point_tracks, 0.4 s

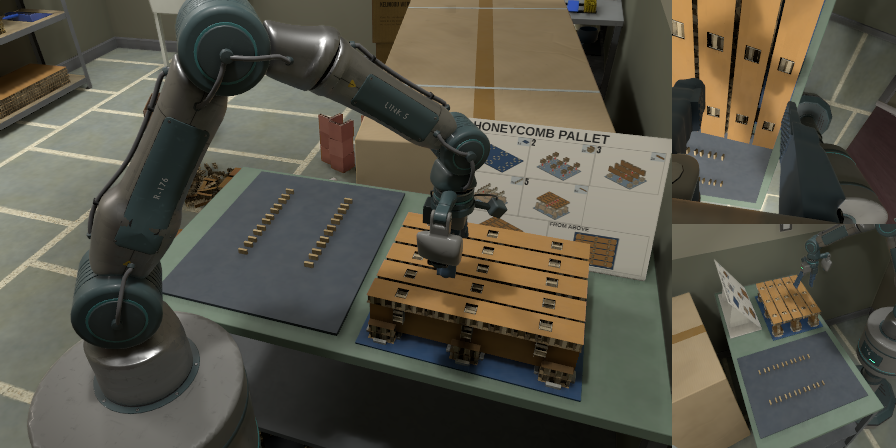R 196 78 996, 5 81 59, -37 57 -74, 85. Base. Camera 872, -5 -81 -58
0: (450.8, 211.8, 0.925)
1: (452.4, 249.6, 1.035)
2: (439.3, 286.6, 0.957)
base: (0.000, 0.000, 0.000)

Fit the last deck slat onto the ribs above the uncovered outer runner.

0: (439.6, 193.8, 0.896)
1: (442.6, 233.8, 1.008)
2: (427.6, 272.6, 0.926)
